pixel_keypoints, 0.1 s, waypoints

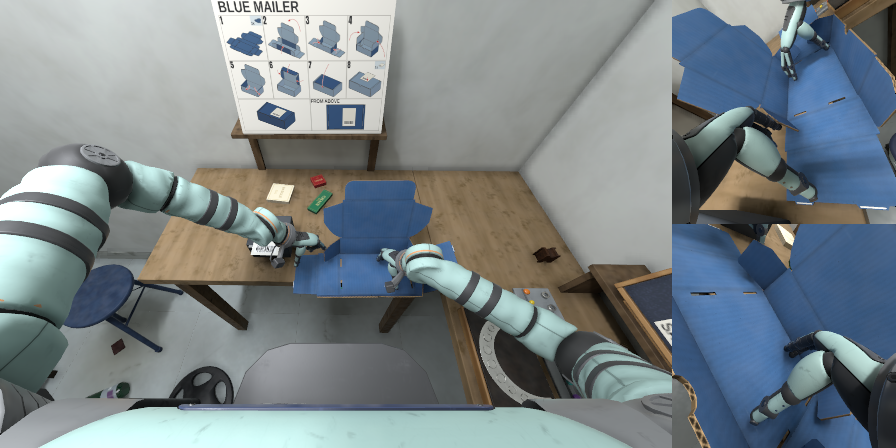R 151 140 694, 4 67 74, -34 -69 64, 81, tips 13 -11 103, 18 89 104, 4 89 105. L -71 96 699, 6 68 73, -87 39 -29, 61, tips 12 11 103, 12 -89 104, 6 -37 63. Base. Head 0 52. Camera 662, 0 -59 -80

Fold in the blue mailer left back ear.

R555534514559593507543553509t500500500i500500500m501510499 L477517468470560485491545481t500500500i501500500m500501500 B500500500 E499500
